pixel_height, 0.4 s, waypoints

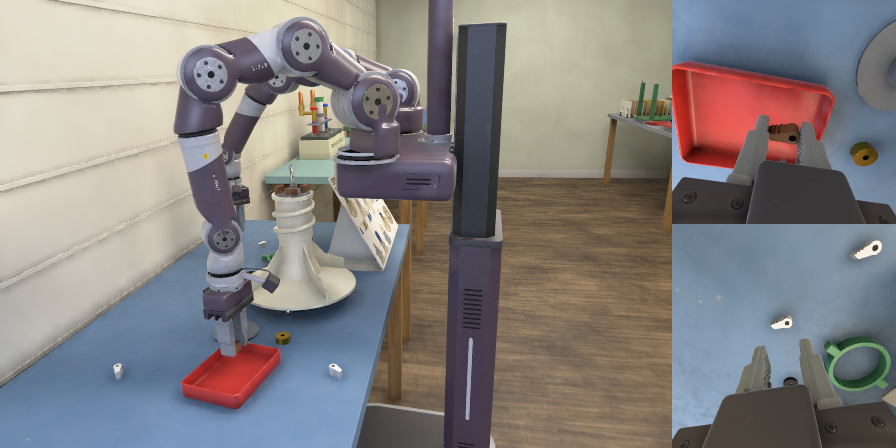R -319 440 1438, 0 100 0, 84 0 54, 32. L -214 496 860, 1 100 0, 38 -1 93, 31. Base. Camera 548, -1 29 96, 100 4 0

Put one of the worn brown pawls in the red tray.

R234227108 L233345047500500500470
